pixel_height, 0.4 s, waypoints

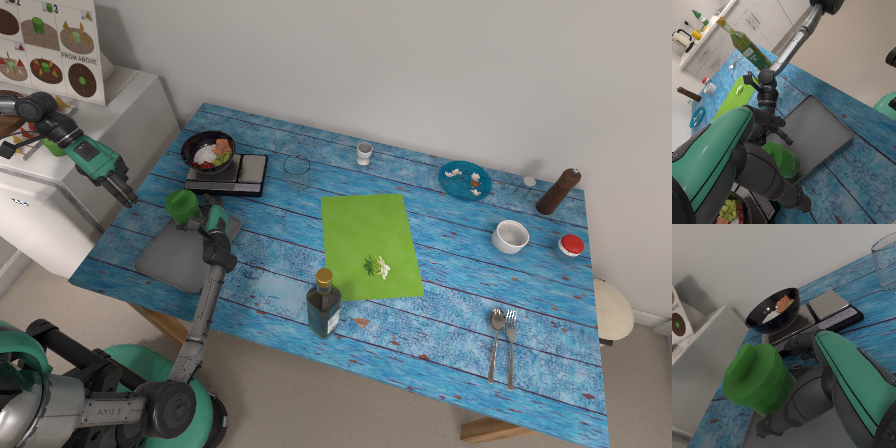R -367 860 594, -82 40 42, 46 0 89, 96, tips 16 -10 123, 22 105 124, 4 106 125, -13 107 121, -28 104 102. L -510 718 552, 1 100 1, -86 1 51, 96, tips 16 9 124, 23 -103 125, 6 -103 126, -10 -40 66, -22 -39 60. Base. Camera 923, 3 84 55, 100 -3 0

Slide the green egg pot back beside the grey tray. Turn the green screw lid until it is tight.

R205209109500501500500t500499500i500500500m500500500r500500500l500500500 L112191204500500500499t500499501i500500500m500500500r500500500l500500500 B500500500
